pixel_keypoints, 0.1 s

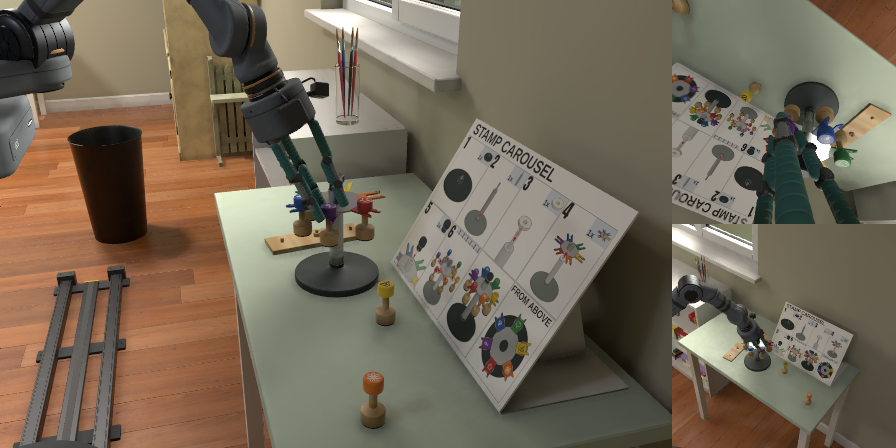R -15 -31 1035, 43 83 35, -90 37 23, 37. Camera 570, -1 -91 -42

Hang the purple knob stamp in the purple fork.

R456360494508448494473470495
